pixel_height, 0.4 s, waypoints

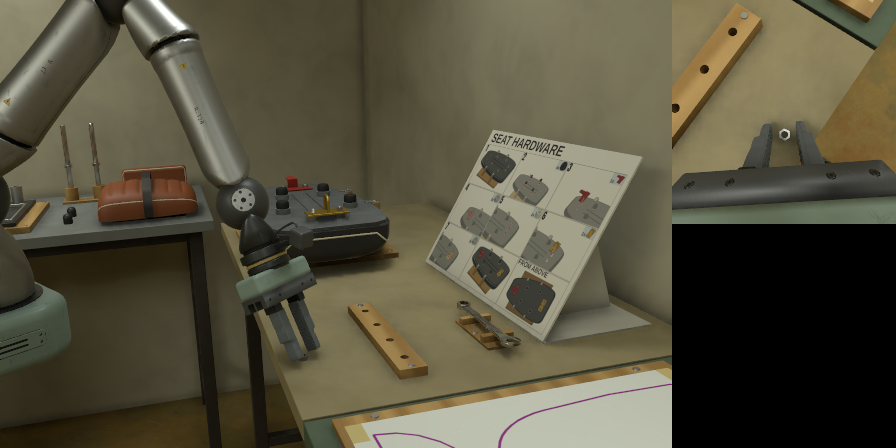R -63 398 862, 36 90 -25, -58 0 -82, 28. Base. Camera 418, -1 25 97, 100 4 0

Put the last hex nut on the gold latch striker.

R302348016500500499472 B500500500
